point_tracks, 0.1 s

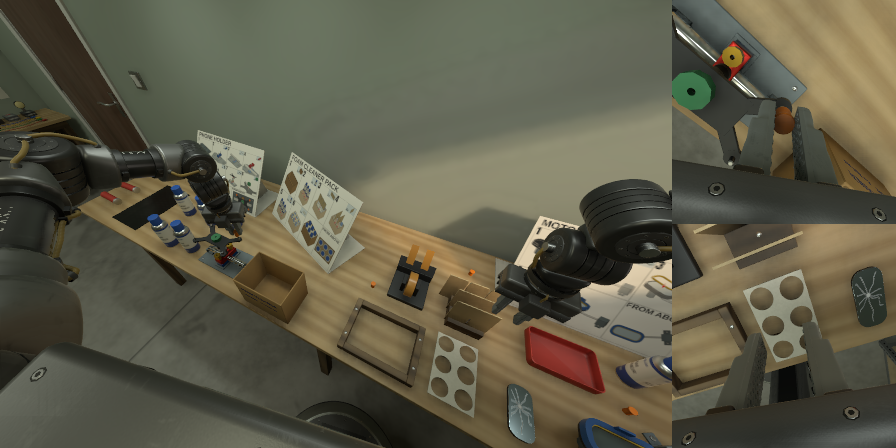R 372 193 491, 0 70 71, 83 40 -39, 31. L -339 24 766, -1 60 80, 100 -4 4, 15. Base. Camera 727, 0 -70 -71
0: (542.6, 284.1, 0.405)
1: (493.7, 305.9, 0.501)
2: (520.1, 318.7, 0.481)
10: (220.9, 206.7, 0.670)
11: (240.1, 229.8, 0.767)
12: (229.5, 230.2, 0.765)
base: (0.000, 0.000, 0.000)

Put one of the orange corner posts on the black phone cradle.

0: (542.7, 284.2, 0.405)
1: (493.8, 305.9, 0.501)
2: (520.2, 318.8, 0.481)
10: (221.3, 208.0, 0.672)
11: (238.2, 230.7, 0.770)
12: (232.2, 231.0, 0.769)
